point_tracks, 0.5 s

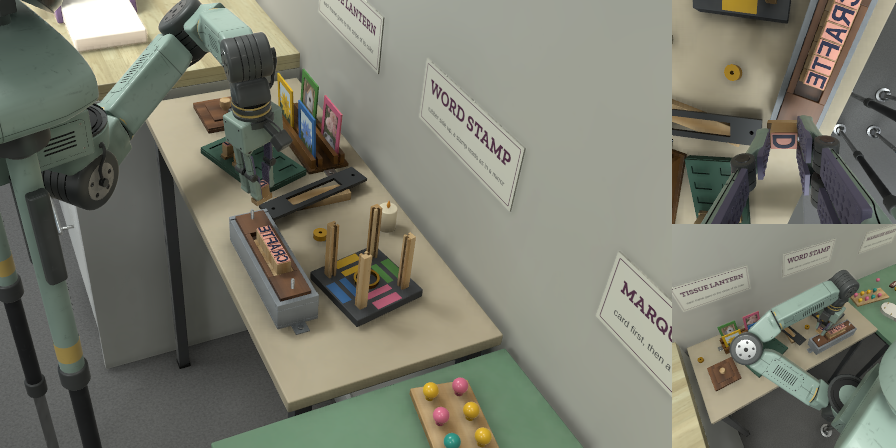R -132 -74 1429, 2 74 68, -73 47 -49, 24. Base. Camera 990, 5 -78 -63
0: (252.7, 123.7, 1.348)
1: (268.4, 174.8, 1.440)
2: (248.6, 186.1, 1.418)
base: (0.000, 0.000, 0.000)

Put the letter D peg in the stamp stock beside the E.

0: (249.5, 139.5, 1.321)
1: (268.0, 193.9, 1.406)
2: (246.9, 200.5, 1.395)
